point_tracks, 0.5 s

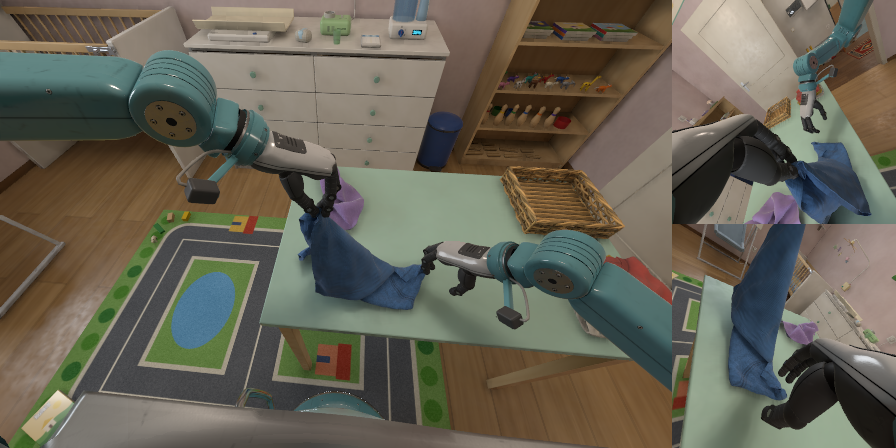R 218 114 532, 0 61 79, -63 -61 47, 47, tips 15 16 125, 21 78 125, 4 78 125. L -26 -24 404, 14 61 78, -95 31 -7, 0, tips 15 -39 125, 22 -53 126, 5 -50 125. Base. Camera 1375, 0 -61 -79
0: (463.1, 247.0, 0.437)
1: (454.3, 290.0, 0.516)
2: (427.3, 266.7, 0.548)
3: (0.015, 0.016, 0.125)
4: (0.021, 0.078, 0.125)
5: (0.004, 0.078, 0.125)
10: (299.6, 142.0, 0.311)
11: (312.5, 209.4, 0.403)
12: (324.6, 205.5, 0.405)
13: (0.015, -0.039, 0.125)
14: (0.022, -0.053, 0.126)
15: (0.005, -0.050, 0.125)
base: (0.000, 0.000, 0.000)

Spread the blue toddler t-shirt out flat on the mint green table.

0: (463.0, 246.9, 0.437)
1: (454.3, 290.0, 0.516)
2: (427.1, 266.6, 0.548)
3: (0.016, 0.016, 0.125)
10: (293.9, 88.4, 0.274)
11: (315.9, 176.2, 0.365)
12: (329.1, 171.5, 0.365)
13: (0.018, -0.061, 0.117)
14: (0.020, -0.040, 0.120)
15: (0.005, -0.043, 0.122)
